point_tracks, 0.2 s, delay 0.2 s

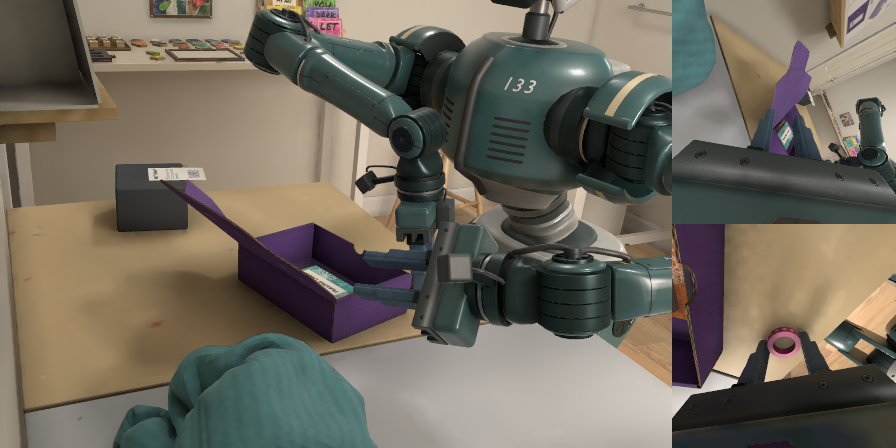R 126 73 1027, 8 93 35, 31 -36 88, 43. L 38 54 746, -82 -4 58, 30 -88 37, 26. Base. Camera 1275, 7 -92 -39
0: (419.4, 195.1, 0.985)
1: (418.1, 283.3, 1.000)
2: (427.0, 264.9, 1.055)
10: (478.4, 285.1, 0.676)
11: (377.7, 254.9, 0.754)
12: (365.1, 295.1, 0.737)
base: (0.000, 0.000, 0.000)

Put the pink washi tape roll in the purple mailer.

0: (408.4, 157.6, 0.962)
1: (405.0, 248.2, 0.977)
2: (418.6, 233.0, 1.027)
